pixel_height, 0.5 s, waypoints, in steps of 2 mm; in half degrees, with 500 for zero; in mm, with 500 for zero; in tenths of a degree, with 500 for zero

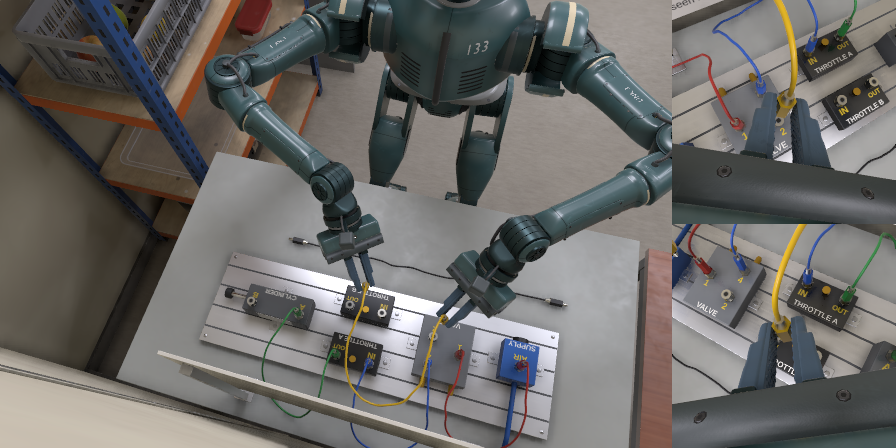R -23 933 307, 23 74 -63, -92 -4 -38, 14. L 131 933 237, -54 74 -41, -56 5 83, 14. Base. Camera 1893, -7 91 42, 100 8 0

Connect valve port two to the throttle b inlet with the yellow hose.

R376308436489507490486 L437335438497493515486 B500500500
